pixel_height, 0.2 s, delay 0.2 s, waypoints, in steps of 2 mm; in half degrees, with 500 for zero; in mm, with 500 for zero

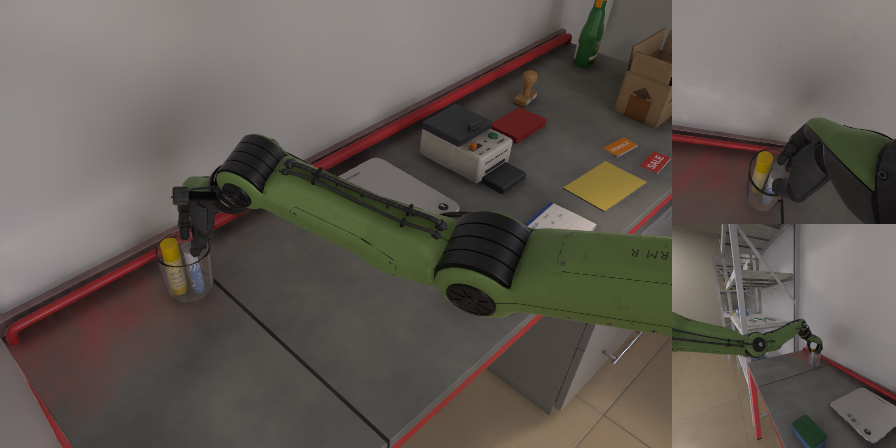R -205 610 677, -28 96 -7, -40 -5 92, 19, tips 15 30 124, 21 66 125, 4 63 125, -13 59 122. Camera 1435, 0 65 76, 100 0 0

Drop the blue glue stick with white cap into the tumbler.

R191239413500501501509t500495500i500504500m500506500r500510500
